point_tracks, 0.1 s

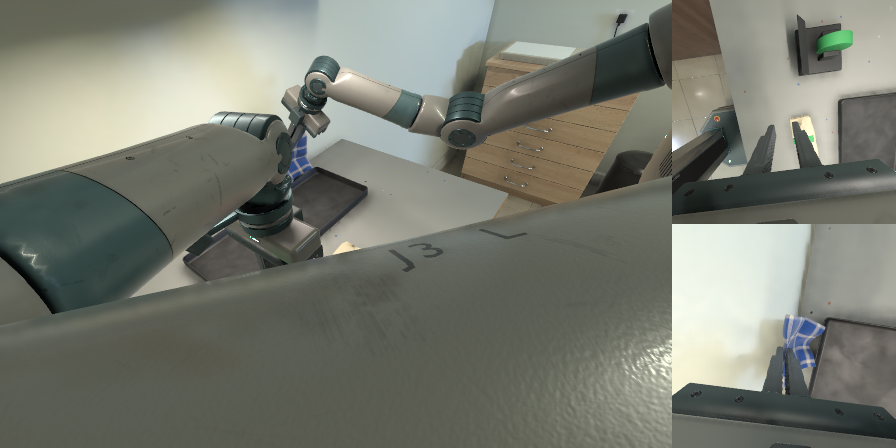R -136 -238 953, -41 38 83, 67 74 -1, 5. L -74 115 499, 5 73 68, -80 -38 47, 31. Base. Camera 1378, -5 -74 -67
0: (302.2, 115.8, 0.854)
1: (286.1, 139.3, 0.953)
2: (291.8, 145.6, 0.953)
10: (273.1, 244.1, 0.418)
11: (275.4, 289.6, 0.511)
12: (299.3, 305.7, 0.487)
base: (0.000, 0.000, 0.000)

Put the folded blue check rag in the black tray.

0: (306.6, 122.9, 0.859)
1: (289.8, 145.1, 0.958)
2: (295.1, 151.1, 0.958)
10: (273.2, 244.0, 0.418)
11: (275.5, 289.5, 0.511)
12: (299.4, 305.7, 0.487)
